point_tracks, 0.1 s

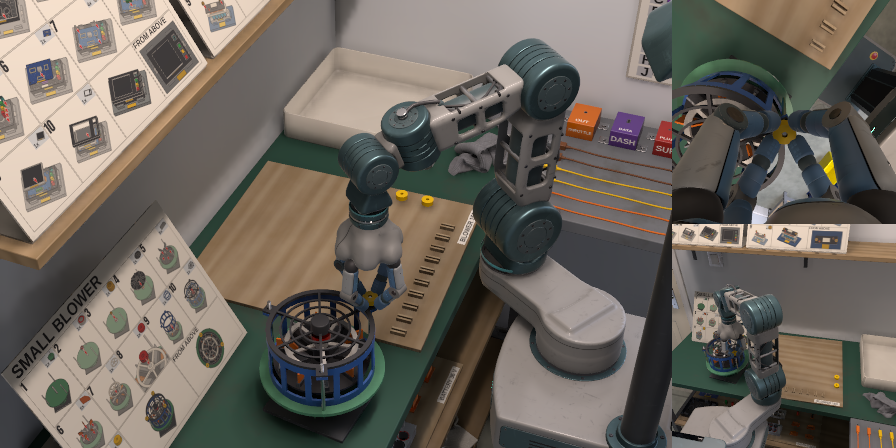R 54 113 1694, 3 77 64, 79 37 -48, 19, tips 0 -18 158, 19 0 157, 0 20 158, -19 0 158. Base. Camera 2218, -2 -77 -64
0: (368.1, 236.8, 1.618)
1: (359.0, 288.7, 1.704)
2: (378.5, 298.5, 1.685)
3: (0.000, -0.018, 0.158)
4: (0.019, 0.000, 0.157)
5: (0.000, 0.020, 0.158)
6: (-0.019, 0.000, 0.158)
base: (0.000, 0.000, 0.000)

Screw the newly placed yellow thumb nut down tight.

0: (368.2, 236.2, 1.617)
1: (365.3, 288.6, 1.702)
2: (372.1, 297.7, 1.685)
3: (0.000, -0.008, 0.153)
4: (0.007, 0.000, 0.152)
5: (0.000, 0.005, 0.151)
6: (-0.005, 0.000, 0.151)
